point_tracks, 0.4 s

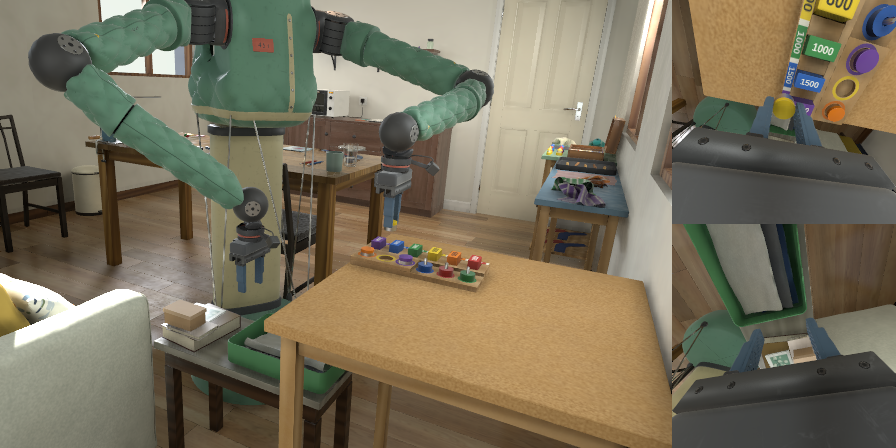R -220 152 1267, -5 96 28, -46 23 -86, 60. L 132 -8 1169, -5 96 29, -46 23 -86, 29. Base. Camera 1151, 5 -96 -28
0: (249.5, 237.7, 1.233)
1: (258.7, 276.9, 1.301)
2: (240.0, 287.2, 1.233)
10: (394.4, 169.6, 1.135)
11: (386.6, 221.8, 1.148)
12: (394.0, 217.1, 1.190)
base: (0.000, 0.000, 0.000)

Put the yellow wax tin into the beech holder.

0: (249.5, 237.6, 1.233)
1: (258.7, 276.9, 1.301)
2: (240.0, 287.1, 1.233)
10: (392.9, 173.0, 1.087)
11: (385.2, 227.2, 1.102)
12: (392.2, 222.7, 1.139)
